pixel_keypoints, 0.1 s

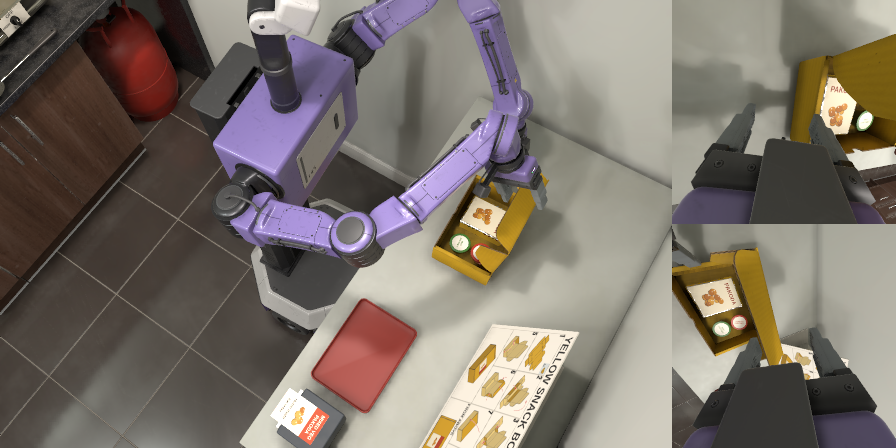R 404 -56 1320, 45 57 69, 72 22 -66, 70. L 452 -136 1615, 13 71 69, -59 61 -52, 78. Base. Camera 1531, -8 -40 -91

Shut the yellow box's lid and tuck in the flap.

R685416492675458496714475500 L670370506660439510676409505 B500500500
